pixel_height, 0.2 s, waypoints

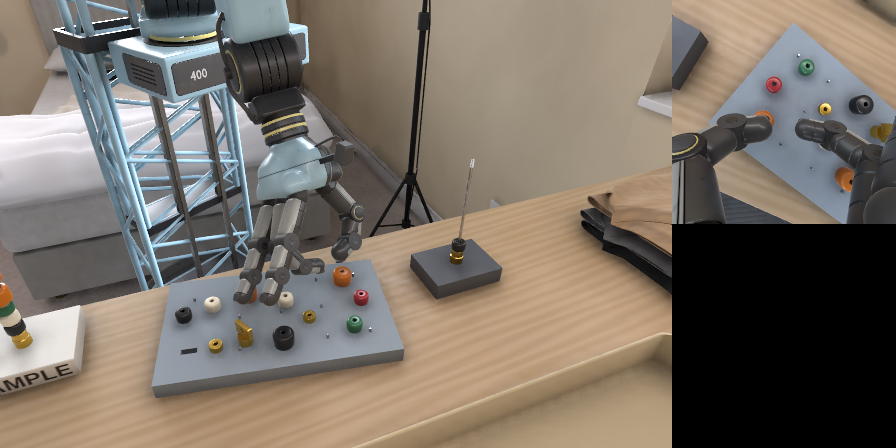R -15 398 489, 30 86 -42, -70 -11 -71, 22, tips 0 -24 158, 30 121 160, 0 21 160, -30 122 159. Camera 466, -1 56 83, 100 2 0

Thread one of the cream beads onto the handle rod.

R293274067500504500501t500500500i500504496m500500500r500503497
